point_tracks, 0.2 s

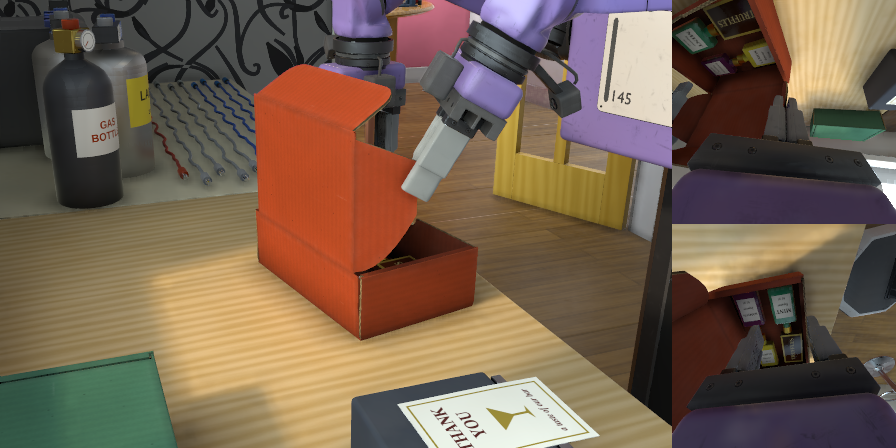R 29 -71 926, -2 94 35, 84 -18 51, 62. L 79 -40 723, -48 82 32, 6 39 -92, 6. Base. Camera 1119, 0 -93 -36
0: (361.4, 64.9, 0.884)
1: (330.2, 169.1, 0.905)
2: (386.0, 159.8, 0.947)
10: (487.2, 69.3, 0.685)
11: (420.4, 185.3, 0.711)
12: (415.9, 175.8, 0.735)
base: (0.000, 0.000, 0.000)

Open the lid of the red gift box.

0: (355.8, 74.8, 0.885)
1: (326.4, 179.1, 0.907)
2: (382.3, 168.3, 0.948)
10: (469.9, 61.8, 0.660)
11: (409.5, 181.9, 0.702)
12: (407.9, 173.1, 0.720)
